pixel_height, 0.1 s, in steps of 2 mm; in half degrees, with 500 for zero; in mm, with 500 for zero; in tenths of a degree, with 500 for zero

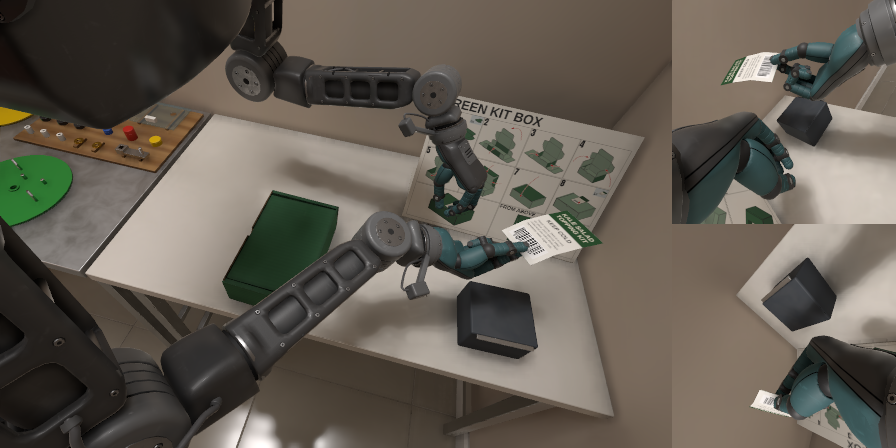R 310 414 280, 92 -40 6, 39 91 12, 0, tips 15 39 124, 17 49 125, 6 45 63, -10 42 56. L 251 489 429, -4 100 -5, -75 0 66, 6, tips 15 -36 124, 21 -57 125, 4 -57 125, -13 -58 122. Base. Camera 1455, 5 79 61, 100 -7 0

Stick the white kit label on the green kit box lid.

R518249521500500500500t501513495i502486495m500500500r500500500 L445206483500500500499t500500500i500500500m500500500r500500500 B500500500
